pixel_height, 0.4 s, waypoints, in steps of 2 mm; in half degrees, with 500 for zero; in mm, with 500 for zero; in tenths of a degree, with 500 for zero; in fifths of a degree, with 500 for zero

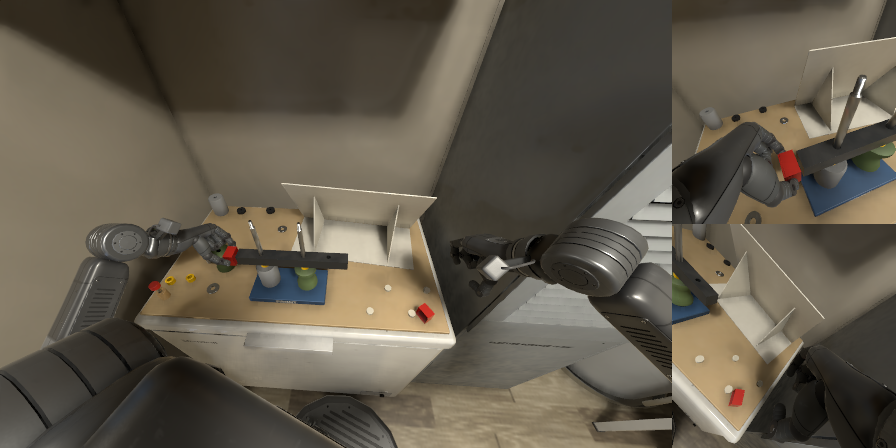R 269 408 265, 0 100 0, -17 0 99, 26, tips 16 18 107, 17 75 108, 6 43 74, -10 40 66, -21 39 60. L -282 471 370, 50 86 -3, -6 0 -100, 19, tips 15 -23 124, 16 -69 125, 6 -45 63, -10 -43 56, -22 -41 51. Base. Head 23 44. Camera 1482, 0 70 72, 100 0 0

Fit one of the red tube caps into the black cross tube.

R462274537500500500501t500500500i500500500m500500500r500500500l500500500 L232254506500500500485t501486497i502514497m500501500r500500500l501501501
